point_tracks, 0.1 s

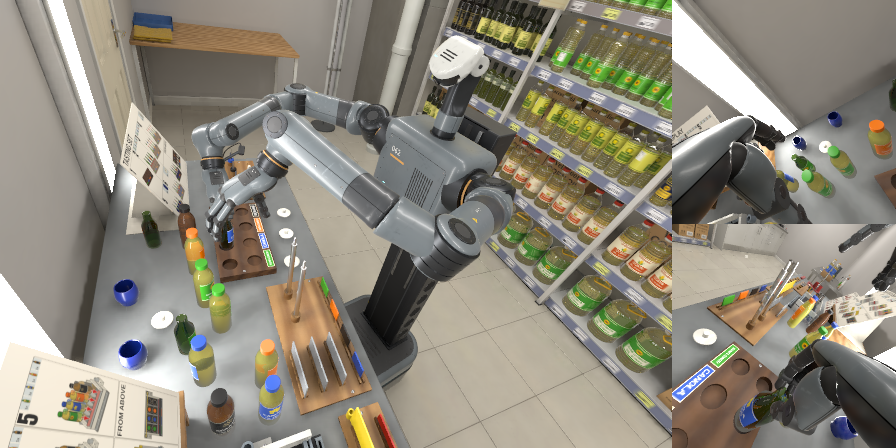R -330 -31 967, -17 75 64, 40 64 -65, 14, tips 17 32 123, 25 62 124, 6 61 124, -14 43 56. L -208 -10 701, -17 75 64, 82 -25 51, 96, tips 17 13 122, 29 -106 123, 6 -107 125, -18 -107 121. Base. Camera 815, 17 -75 -64
0: (222.2, 179.0, 0.890)
1: (223.2, 209.2, 0.977)
2: (225.2, 216.2, 0.956)
3: (0.017, 0.032, 0.123)
4: (0.025, 0.062, 0.124)
5: (0.006, 0.061, 0.124)
6: (-0.014, 0.043, 0.056)
10: (237.9, 171.3, 0.624)
11: (264.2, 212.3, 0.730)
12: (211.8, 225.2, 0.671)
13: (0.017, 0.013, 0.122)
14: (0.029, -0.106, 0.123)
15: (0.006, -0.107, 0.125)
16: (-0.018, -0.107, 0.121)
base: (0.000, 0.000, 0.000)

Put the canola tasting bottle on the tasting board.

0: (222.2, 180.3, 0.893)
1: (223.6, 211.7, 0.976)
2: (224.8, 215.9, 0.963)
3: (0.019, 0.055, 0.114)
4: (0.024, 0.050, 0.120)
5: (0.006, 0.049, 0.118)
6: (-0.013, 0.043, 0.056)
10: (238.1, 171.2, 0.624)
11: (264.3, 212.3, 0.730)
12: (211.9, 225.1, 0.671)
